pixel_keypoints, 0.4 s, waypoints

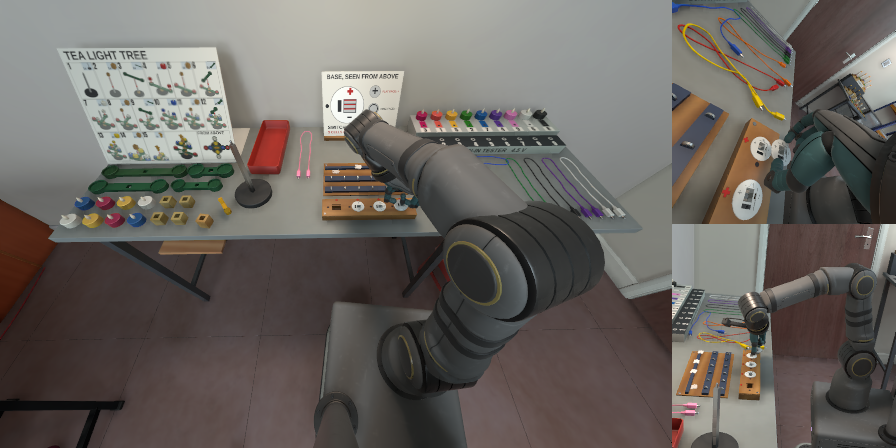R 162 -46 559, 2 57 82, 95 24 -19, 16, tips 14 20 90, 14 59 91, 5 37 56. Base. Camera 478, 0 -56 -83

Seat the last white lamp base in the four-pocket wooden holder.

R576416500559470497568473502t500502499i500497499m500500500 B498604510
